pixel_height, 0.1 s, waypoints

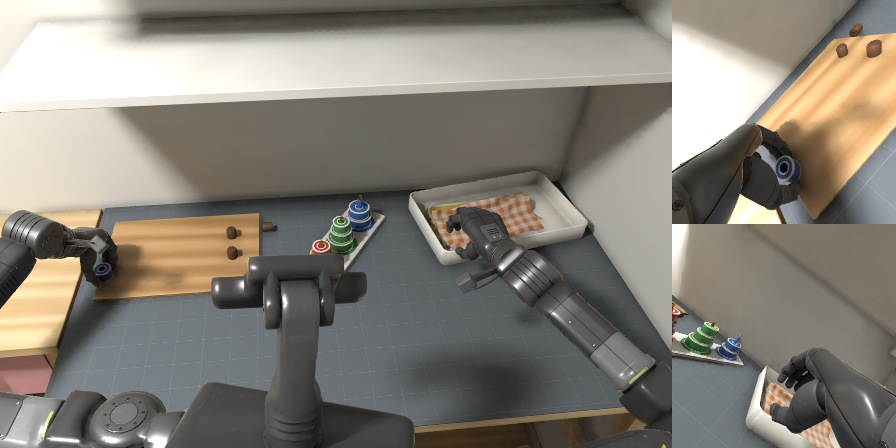R 244 748 792, -19 79 58, -24 -61 75, 30, tips 15 24 124, 21 69 125, 4 69 125, -13 70 122, -28 72 109. L -474 831 780, 0 100 0, -16 0 -99, 37, tips 15 -20 125, 24 -71 126, 6 -73 125, -10 -40 66, -22 -39 60. Base. Camera 855, 0 67 74, 100 -1 0

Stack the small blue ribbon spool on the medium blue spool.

R457238107500501500499t500500500i500501500m500500500r500500500l500499500 L102270024501500499493t500496500i500505500m500504500r500500500l501500499 B500500500
